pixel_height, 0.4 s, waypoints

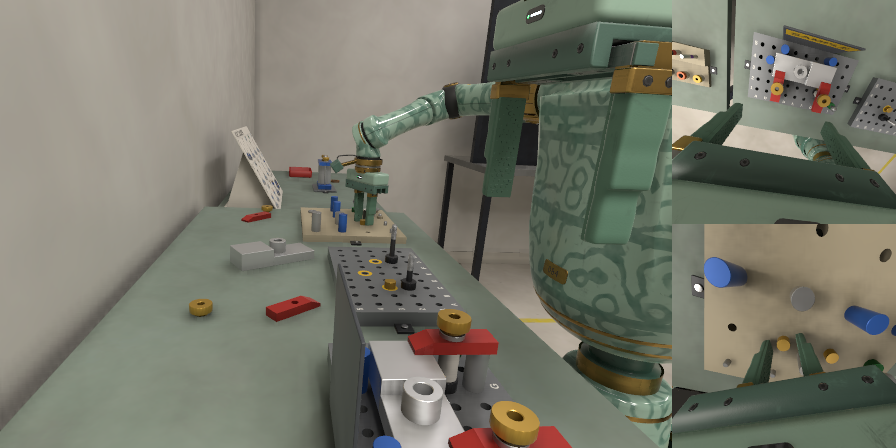R 85 253 1031, 0 100 0, -59 0 81, 34. L 136 45 269, 0 100 1, -10 -1 100, 110. Base. Camera 269, 1 25 97, 100 -6 0

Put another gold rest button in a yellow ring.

R363218015500500500466 L541196224 B500500500
